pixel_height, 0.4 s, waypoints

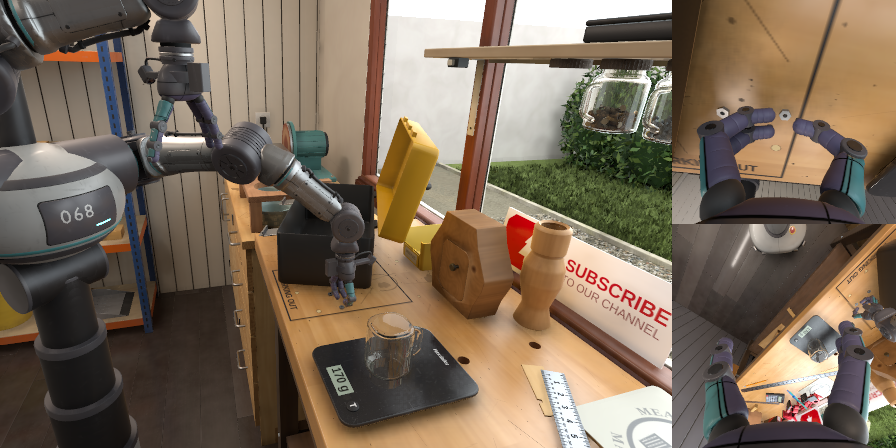R -183 104 510, 0 100 0, 46 0 89, 83, tips 0 -50 96, 8 49 97, -8 49 97. L 28 448 710, 0 100 0, 39 0 -92, 13, tips 0 12 84, 8 -12 85, -8 -12 85. Camera 462, 1 37 93, 100 -3 0

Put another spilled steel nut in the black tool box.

R185146357 L342308000500497500499t500500500i500500500m500500500
